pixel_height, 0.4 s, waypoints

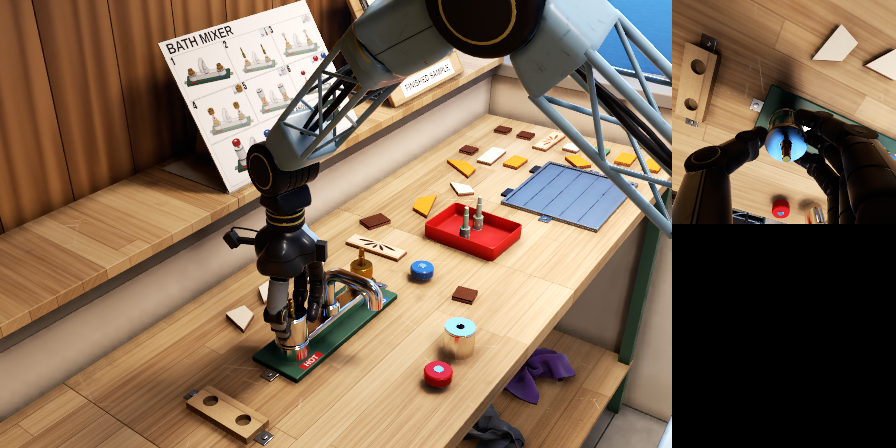R -87 732 991, -1 100 0, 28 0 96, 46, tips 0 -32 175, 30 21 175, 0 37 178, -30 23 176. Camera 820, -1 49 87, 100 2 0

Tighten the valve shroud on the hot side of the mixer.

R290314088499595499485t500521493i500500501m500481496r500498500
